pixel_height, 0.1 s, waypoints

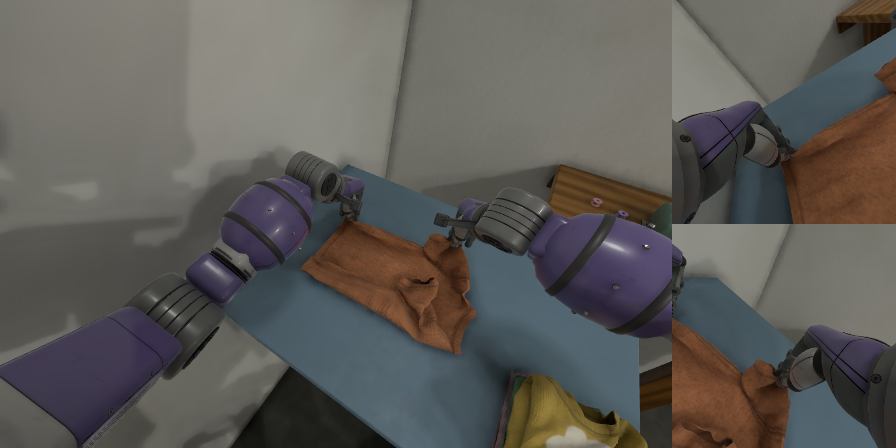R 243 471 383, -4 100 9, 33 -7 94, 0, tips 13 40 125, 22 49 125, 5 52 126, -13 47 122. L 37 503 478, 7 100 2, -49 5 -87, 0, tips 13 -44 123, 22 -48 125, 2 -53 127, -12 -47 122. Base. Head 8 48. Camera 545, 0 74 67, 100 0 0

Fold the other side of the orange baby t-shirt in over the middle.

R452242090503502500500t508546472i496473485m500484491r500501500 L349216048502500499501t509460475i495526485m503517490r500499500 B500500500 E501500
